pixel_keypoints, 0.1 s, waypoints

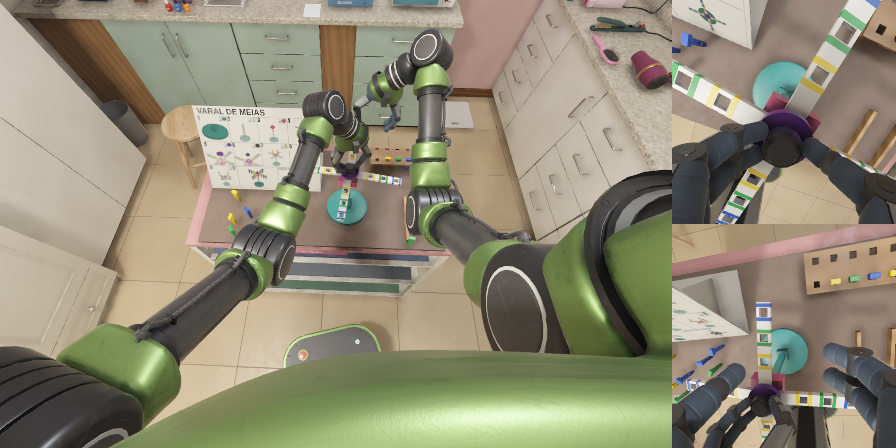R 107 -294 806, -14 38 91, 99 13 10, 65, tips 0 -42 145, 12 41 147, -12 41 147. L 41 -173 832, 0 44 90, 97 -22 12, 29, tips 0 24 145, 12 -22 146, -12 -24 147. Base. Camera 934, 0 -44 -90

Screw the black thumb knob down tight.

R549296499521343499551351500t500499500i500501500m500501500 L515368499519403507506420491t500501500i500497500m500499500 B500500500
